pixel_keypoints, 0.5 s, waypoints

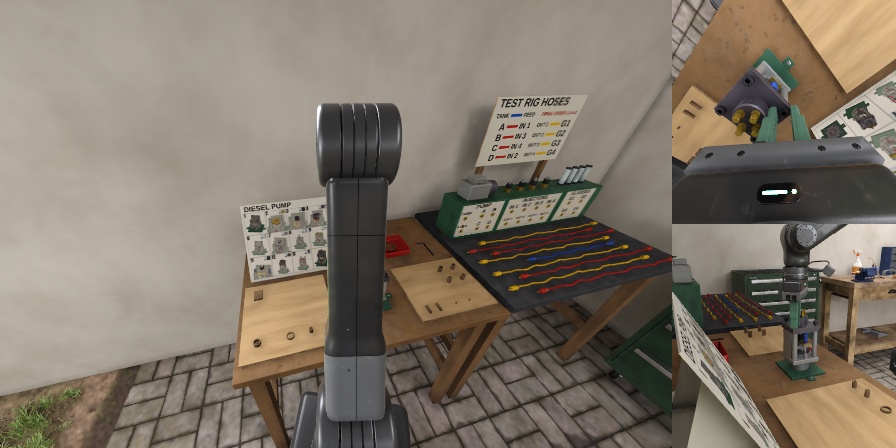R 83 131 784, 0 84 55, -92 -22 34, 19. Base. Camera 700, 0 -84 -55

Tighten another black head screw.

R526514500526558504521555496 B501499500
